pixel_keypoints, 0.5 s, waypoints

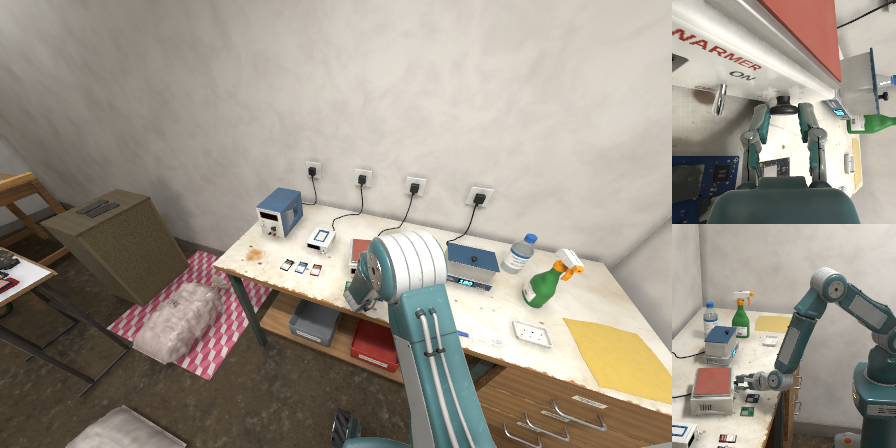R 199 196 811, 67 -10 73, 54 -62 -57, 26. Camera 1495, 0 -78 -62

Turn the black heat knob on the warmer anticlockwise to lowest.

R534594504547584508559571496
